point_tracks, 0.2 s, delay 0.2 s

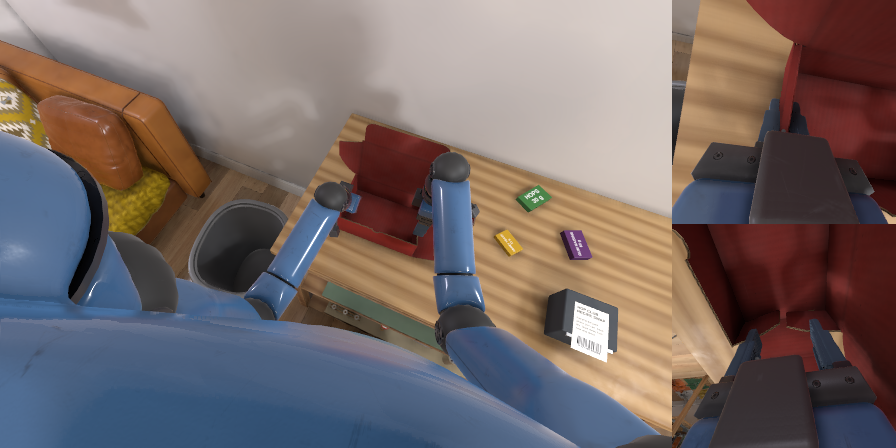R 236 -10 843, 0 45 89, 36 -83 42, 68. L 36 -73 929, 21 -6 98, 92 35 -18, 14. Base. Camera 826, 0 -46 -89
0: (434.3, 195.8, 0.736)
1: (417.6, 232.8, 0.824)
2: (425.5, 206.2, 0.861)
10: (339.1, 197.8, 0.812)
11: (352.4, 200.4, 0.926)
12: (341.8, 196.6, 0.932)
base: (0.000, 0.000, 0.000)

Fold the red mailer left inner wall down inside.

0: (433.6, 198.0, 0.745)
1: (416.9, 234.6, 0.833)
2: (424.7, 208.4, 0.870)
10: (339.5, 197.1, 0.812)
11: (348.7, 198.6, 0.929)
12: (342.6, 196.2, 0.931)
base: (0.000, -0.001, -0.002)
